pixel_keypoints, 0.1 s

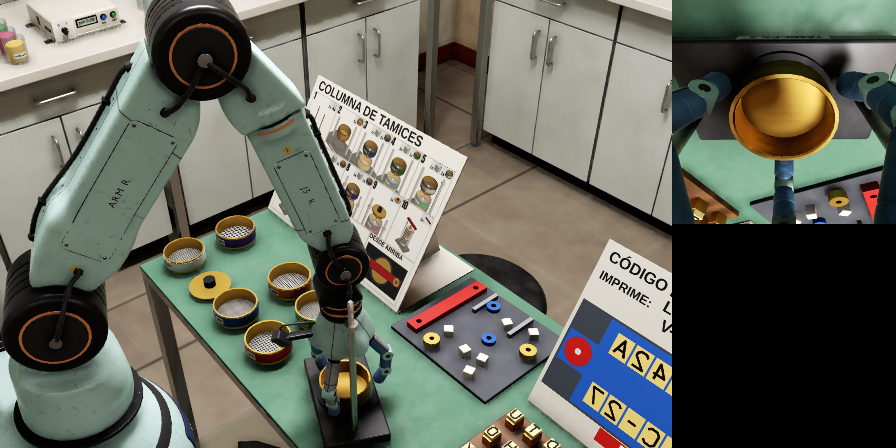R 14 241 1151, 5 80 59, 32 -57 75, 88, tips 0 -52 146, 45 26 147, -45 26 146. Base. Camera 922, -4 -80 -59

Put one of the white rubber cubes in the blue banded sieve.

R505643496496770495518690498i500500500m499500500 B500500500
